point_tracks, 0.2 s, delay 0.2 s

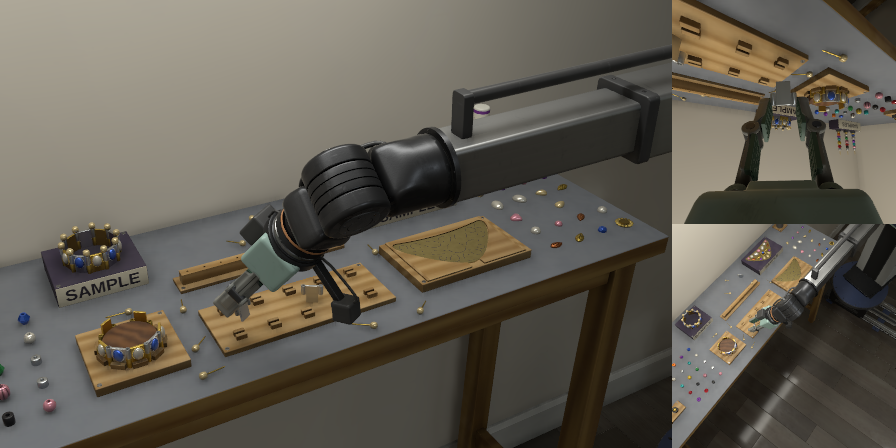R -115 81 883, -54 49 68, -48 48 -73, 27. Base. Camera 1447, 0 -87 -50
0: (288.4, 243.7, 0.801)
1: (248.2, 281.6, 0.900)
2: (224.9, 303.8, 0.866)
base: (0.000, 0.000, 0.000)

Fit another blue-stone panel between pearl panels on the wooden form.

0: (196.3, 231.2, 0.826)
1: (134.3, 287.3, 0.885)
2: (126.0, 308.3, 0.848)
base: (0.000, 0.000, 0.001)
